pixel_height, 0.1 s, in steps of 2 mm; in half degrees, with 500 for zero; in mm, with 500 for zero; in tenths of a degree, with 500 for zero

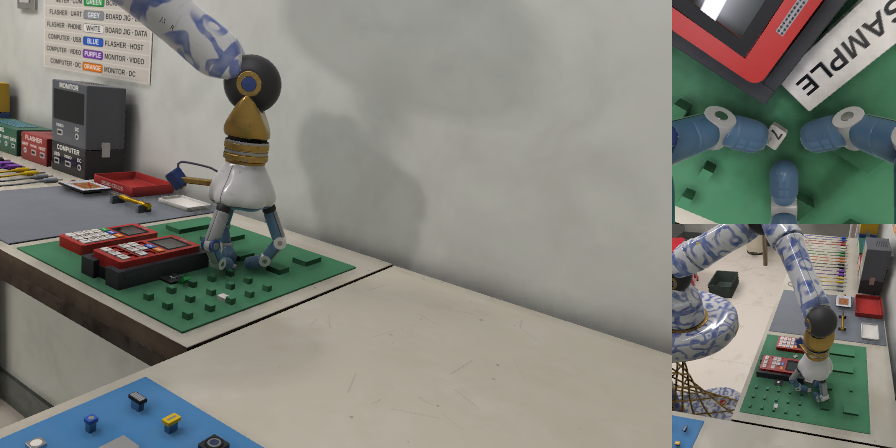R -107 266 740, 0 100 -1, 46 1 89, 23, tips 0 -19 132, 17 10 133, -17 10 133. Base. Camera 1122, 3 24 97, 99 -13 0

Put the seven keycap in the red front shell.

R235265428500500500501i500500500m500500500 B500500500
